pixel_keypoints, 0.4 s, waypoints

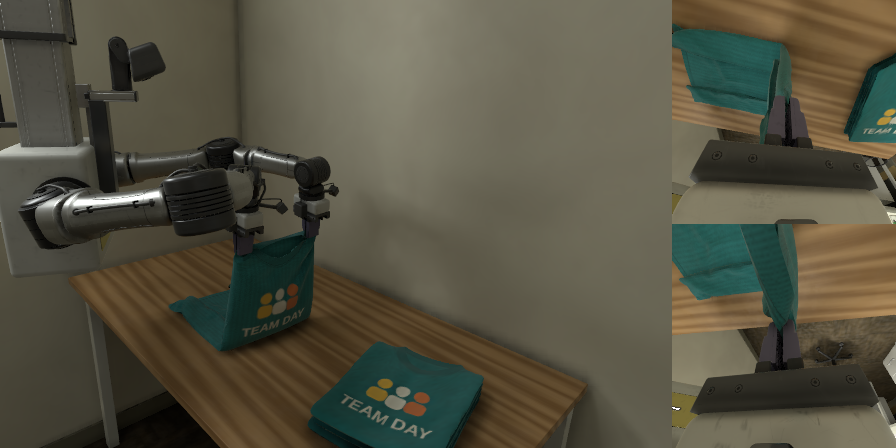R -228 59 1121, -9 93 36, 68 32 -65, 4. L -70 21 1266, -4 91 41, 68 33 -66, 4. Base. Camera 690, 3 -96 -29

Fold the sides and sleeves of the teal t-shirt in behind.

R408466500405533498409537502 L475449500478513498470506502 B500500500
